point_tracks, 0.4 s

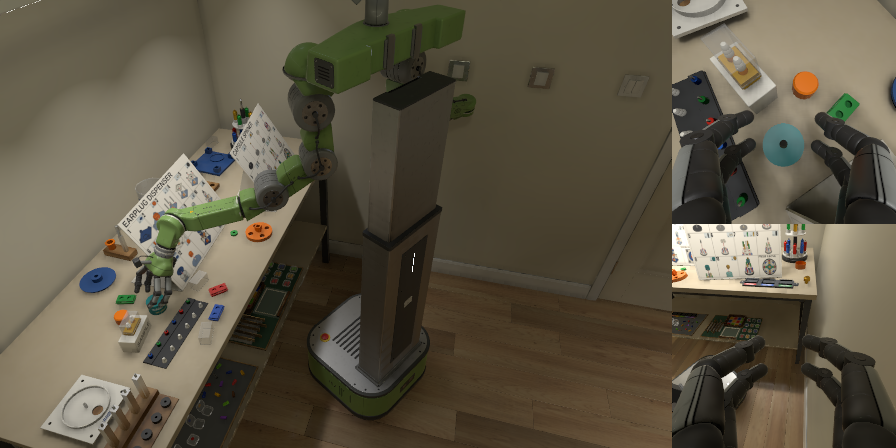R 329 -404 2019, -83 35 43, 13 -64 76, 40, tips 18 -28 147, 18 28 146, -18 28 146, -18 -28 147. L -580 224 1429, -38 89 24, -70 -45 55, 68, tips 18 42 147, 18 -42 147, -18 -42 147, -18 42 147. Base. Camera 1150, -1 -77 -64
0: (435.1, 118.6, 1.967)
1: (409.8, 134.3, 1.997)
2: (409.9, 127.6, 2.042)
3: (0.018, -0.028, 0.147)
4: (0.018, 0.028, 0.146)
5: (-0.018, 0.028, 0.146)
6: (-0.018, -0.028, 0.147)
10: (159.7, 261.4, 1.401)
11: (141.7, 287.7, 1.453)
12: (155.2, 302.8, 1.405)
13: (0.018, 0.042, 0.147)
14: (0.018, -0.042, 0.147)
15: (-0.018, -0.042, 0.147)
16: (-0.018, 0.042, 0.147)
base: (0.000, 0.000, 0.000)

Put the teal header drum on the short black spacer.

0: (435.1, 118.5, 1.967)
1: (409.8, 134.1, 1.996)
2: (409.8, 127.4, 2.042)
4: (0.018, 0.029, 0.146)
6: (-0.018, -0.028, 0.146)
10: (161.2, 266.7, 1.415)
11: (143.2, 292.5, 1.467)
12: (156.8, 307.7, 1.419)
16: (-0.018, 0.042, 0.146)
